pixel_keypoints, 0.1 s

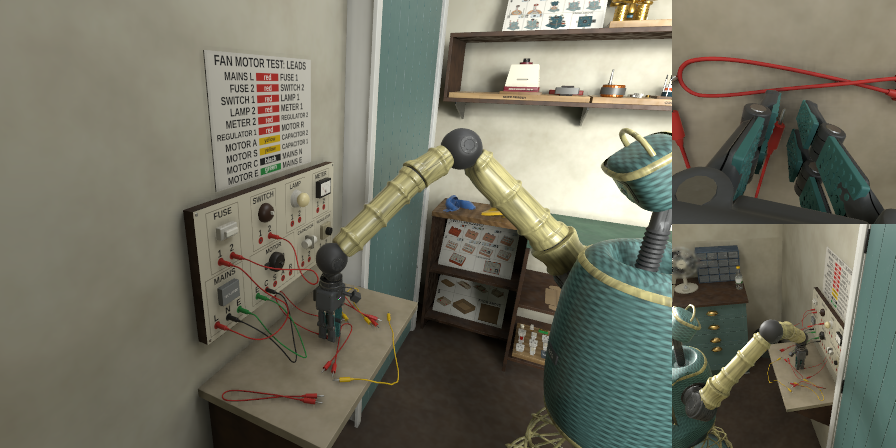R -18 312 1154, -3 95 32, -48 27 -83, 19. Base. Camera 1500, 2 -94 -34

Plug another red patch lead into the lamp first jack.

R494608502496658502490668502 B500500500
